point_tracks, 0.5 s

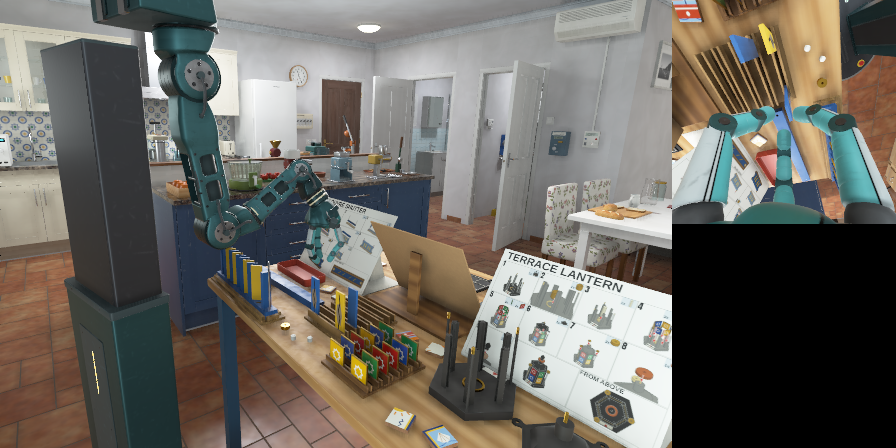R -39 92 1140, -2 97 25, -98 -7 17, 26, tips 0 -21 153, 18 11 153, -18 11 152. Base. Camera 589, 2 -97 -25
0: (321.8, 214.1, 1.110)
1: (329.1, 256.0, 1.136)
2: (313.2, 254.7, 1.144)
3: (0.000, -0.021, 0.153)
4: (0.018, 0.011, 0.153)
5: (-0.018, 0.011, 0.152)
base: (0.000, 0.000, 0.000)

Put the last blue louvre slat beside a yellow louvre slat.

0: (354.5, 226.0, 1.075)
1: (361.0, 269.7, 1.095)
2: (345.3, 267.0, 1.113)
4: (0.019, 0.010, 0.153)
5: (-0.019, 0.011, 0.152)
